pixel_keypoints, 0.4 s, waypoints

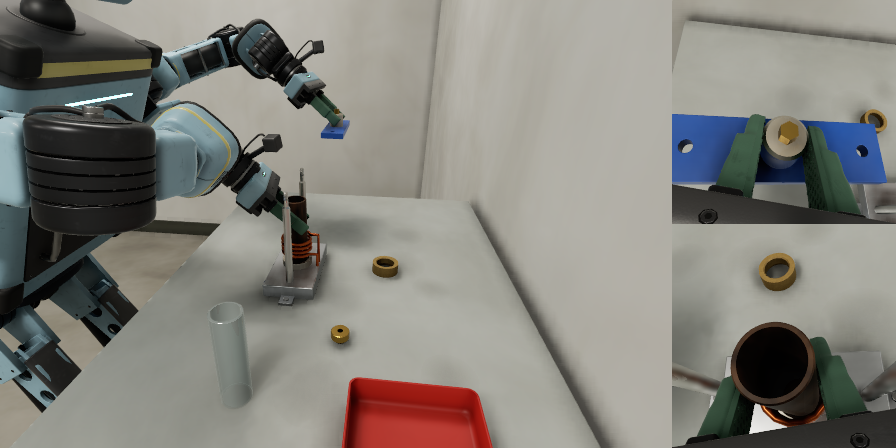R -65 -5 703, 72 61 32, 5 42 -91, 39. L 1 -244 878, 73 68 8, -28 40 -87, 29. Base. Camera 1251, 1 -91 -42

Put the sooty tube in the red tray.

R412419490464480467464486516 L461285500498341514500339486 B500500500
